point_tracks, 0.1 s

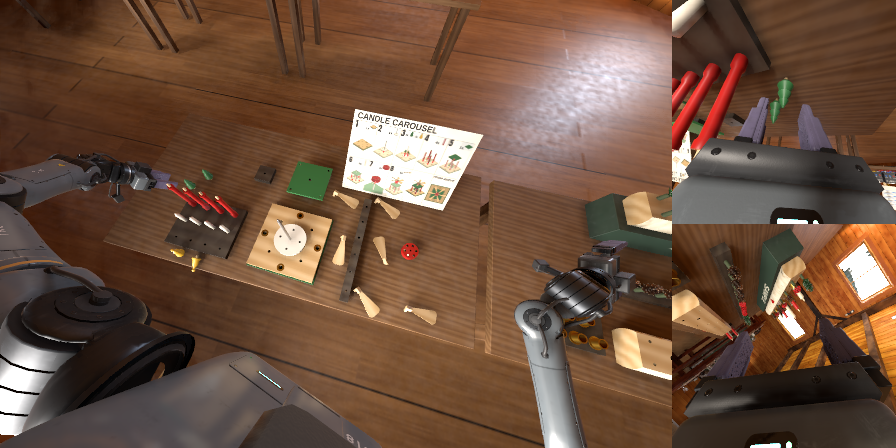R 651 97 521, 89 -19 41, -15 -98 -13, 94. L -624 -161 838, 36 -1 93, -70 -66 26, 44. Base. Head 30 69. Camera 828, 0 -36 -93
0: (592.6, 279.8, 0.473)
1: (614.2, 287.8, 0.529)
2: (615.0, 241.0, 0.514)
10: (129.2, 173.8, 0.726)
11: (164.0, 174.9, 0.847)
12: (172.6, 185.3, 0.830)
base: (0.000, 0.000, 0.000)
head: (0.524, 1.200)

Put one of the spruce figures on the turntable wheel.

0: (592.5, 279.7, 0.473)
1: (614.1, 287.8, 0.529)
2: (614.9, 241.0, 0.514)
10: (130.1, 174.6, 0.729)
11: (164.5, 175.5, 0.850)
12: (173.2, 185.8, 0.833)
